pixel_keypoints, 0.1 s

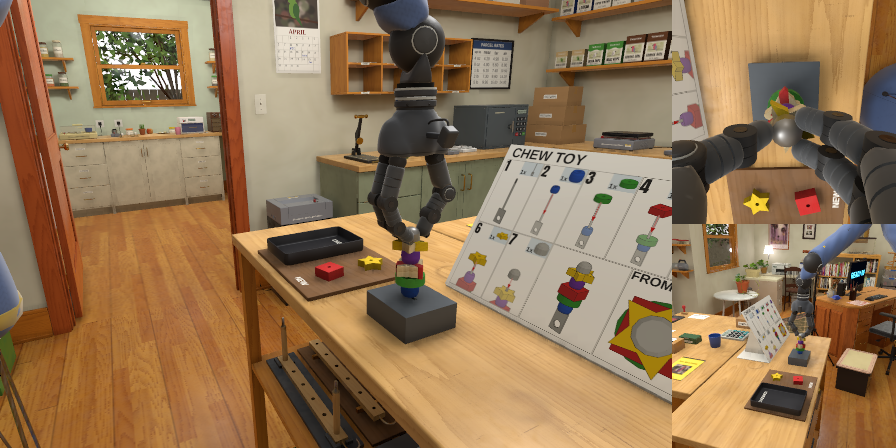R 119 3 662, 3 96 28, -92 13 -36, 16, tips 0 -21 176, 15 19 178, -15 18 178. Base. Camera 354, -2 -96 -28

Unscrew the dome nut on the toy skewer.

R576385500578497503571503499t500512495i500489496m500491496 B500500500
